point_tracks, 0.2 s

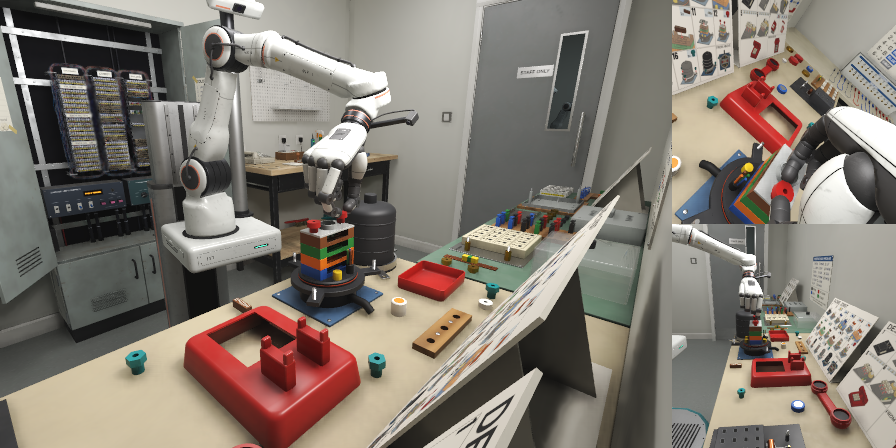R 9 -16 722, -4 96 26, -54 20 -82, 9, tips 25 44 154, 25 86 156, 9 62 101, -14 57 90, -31 56 81. Base. Camera 361, 1 -96 -29
0: (341.8, 156.9, 0.691)
1: (342.8, 214.2, 0.734)
2: (335.4, 216.7, 0.711)
3: (0.025, 0.044, 0.154)
4: (0.025, 0.086, 0.156)
5: (0.009, 0.062, 0.101)
6: (-0.014, 0.057, 0.090)
7: (-0.031, 0.056, 0.081)
base: (0.000, 0.000, 0.000)

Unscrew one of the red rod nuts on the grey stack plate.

0: (340.3, 157.2, 0.693)
1: (339.6, 214.6, 0.733)
2: (338.1, 216.8, 0.714)
3: (0.025, 0.047, 0.153)
4: (0.025, 0.082, 0.154)
5: (0.009, 0.062, 0.100)
6: (-0.015, 0.058, 0.089)
7: (-0.030, 0.056, 0.081)
